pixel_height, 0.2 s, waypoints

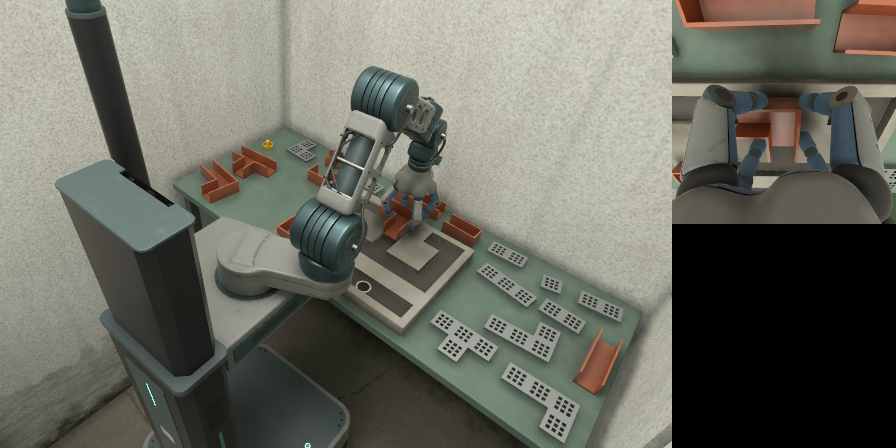R 246 786 949, -1 100 1, 8 1 -100, 64, tips 0 -42 156, 39 0 157, 0 41 156, -47 0 157. Base. Camera 857, 4 66 75, 100 -6 0

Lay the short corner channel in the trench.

R407216061500500500485t499505499i494501498m494489497r520501494 B500500500
